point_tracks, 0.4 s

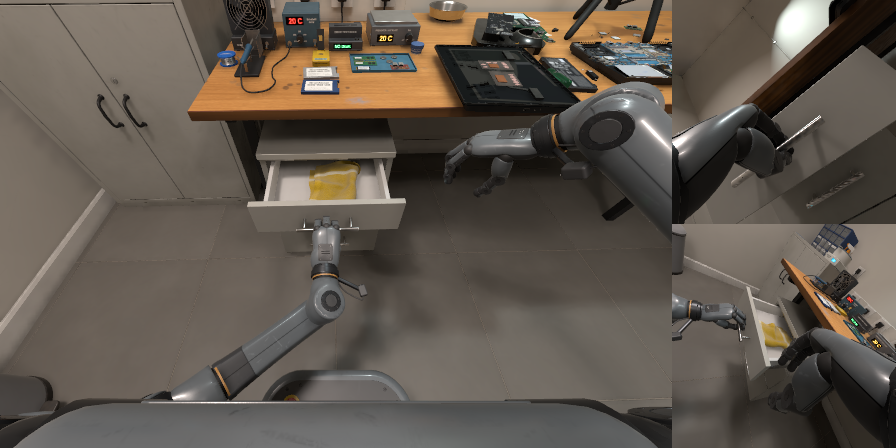R 264 -84 514, -8 55 83, -78 -55 29, 44, tips 17 17 123, 26 77 125, 6 77 124, -15 77 121. L -14 11 693, -4 -35 94, 1 94 35, 0, tips 16 -43 122, 24 -51 123, 6 -50 122, -13 -49 119. Base. Head 0 53. Camera 1068, 0 -60 -80
0: (501.2, 131.9, 0.415)
1: (479.2, 190.0, 0.505)
2: (450.2, 174.4, 0.524)
3: (0.017, 0.017, 0.123)
4: (0.026, 0.077, 0.125)
5: (0.006, 0.077, 0.124)
6: (-0.015, 0.077, 0.121)
10: (330.7, 245.9, 0.581)
11: (329.9, 230.2, 0.697)
12: (329.8, 223.5, 0.690)
13: (0.016, -0.043, 0.122)
14: (0.024, -0.051, 0.123)
15: (0.006, -0.050, 0.122)
16: (-0.013, -0.049, 0.119)
base: (0.000, 0.000, 0.000)
head: (0.000, 0.920)

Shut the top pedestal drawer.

0: (501.6, 131.8, 0.414)
1: (479.5, 190.0, 0.504)
2: (450.3, 174.3, 0.523)
5: (0.006, 0.076, 0.124)
10: (330.2, 216.5, 0.628)
11: (329.6, 206.6, 0.744)
12: (329.4, 200.1, 0.737)
13: (0.021, -0.069, 0.108)
14: (0.023, -0.037, 0.116)
15: (0.006, -0.047, 0.121)
16: (-0.013, -0.048, 0.119)
